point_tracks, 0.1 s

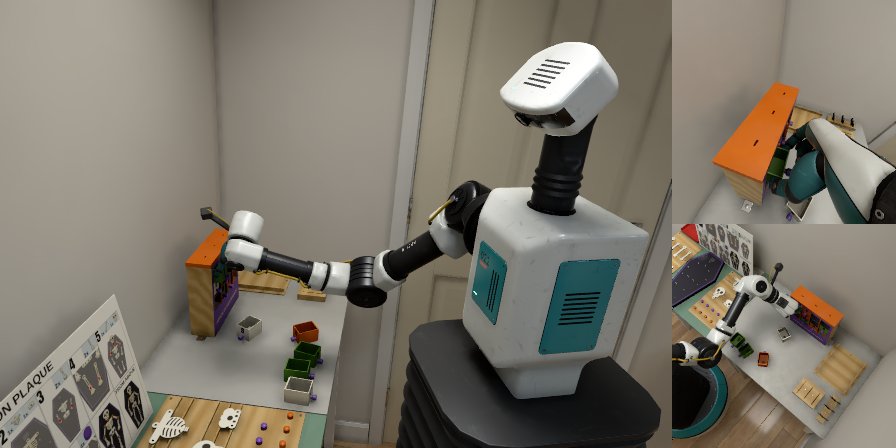R -305 116 1303, -49 78 39, 12 -38 92, 25, tips 14 19 124, 14 73 125, 7 45 62, -11 43 56, -22 41 51. Base. Camera 831, 5 -92 -39
0: (239.7, 231.8, 1.257)
1: (218.1, 270.4, 1.283)
2: (223.7, 262.8, 1.324)
3: (0.014, 0.019, 0.124)
4: (0.014, 0.073, 0.125)
5: (0.007, 0.045, 0.062)
6: (-0.011, 0.043, 0.056)
7: (-0.022, 0.041, 0.051)
base: (0.000, 0.000, 0.000)

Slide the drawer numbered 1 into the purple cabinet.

0: (239.8, 231.9, 1.257)
1: (219.1, 269.1, 1.290)
2: (222.8, 264.0, 1.317)
3: (0.014, 0.027, 0.123)
4: (0.015, 0.065, 0.124)
7: (-0.021, 0.041, 0.051)
